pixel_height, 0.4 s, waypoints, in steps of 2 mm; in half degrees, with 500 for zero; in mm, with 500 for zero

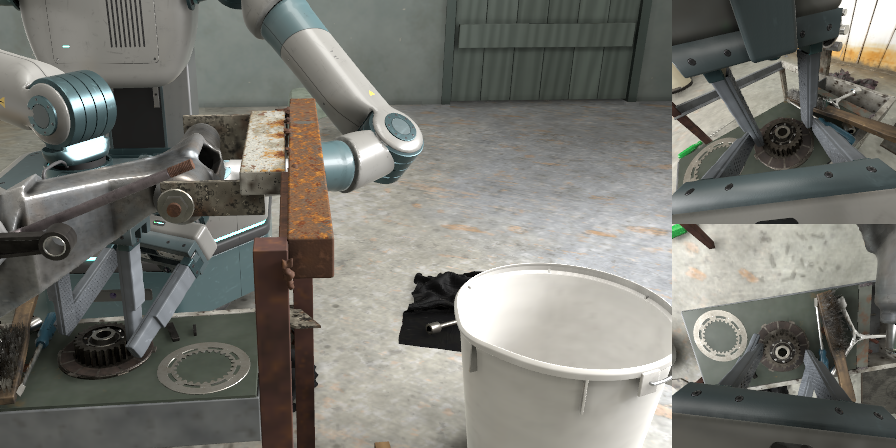R -277 423 727, -1 100 1, -98 -1 20, 75. L -277 433 727, -38 50 -78, -89 1 45, 101. Camera 701, 0 38 93, 100 0 0

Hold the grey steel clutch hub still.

R101326139499500498441 L099333133501501500499
